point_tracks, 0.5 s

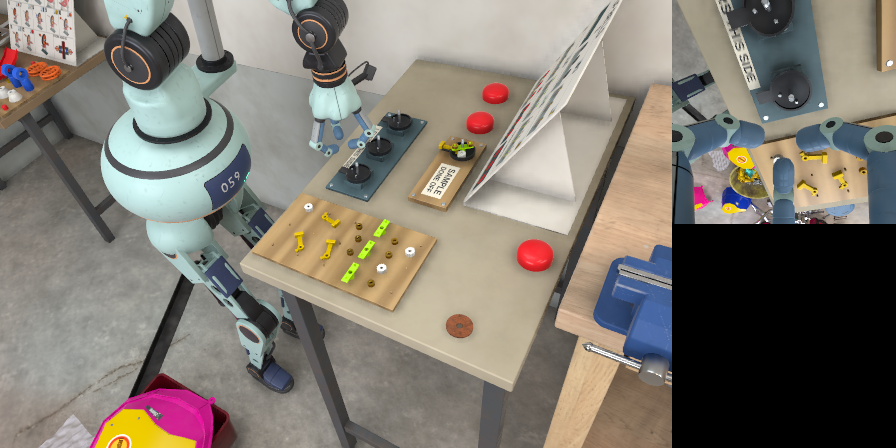R 13 -148 1033, 15 67 73, 22 70 -68, 27, tips 0 -26 133, 17 10 133, -17 9 133. Base. Camera 744, -16 -67 -72
0: (332.2, 92.1, 0.946)
1: (339.0, 138.1, 1.049)
2: (344.5, 152.8, 1.017)
3: (0.000, -0.026, 0.133)
4: (0.017, 0.010, 0.133)
5: (-0.017, 0.009, 0.133)
base: (0.000, 0.000, 0.000)

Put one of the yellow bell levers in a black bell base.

0: (308.7, 118.0, 0.915)
1: (318.8, 165.0, 1.014)
2: (321.9, 176.8, 0.990)
3: (0.000, -0.019, 0.132)
4: (0.013, 0.008, 0.131)
5: (-0.013, 0.008, 0.132)
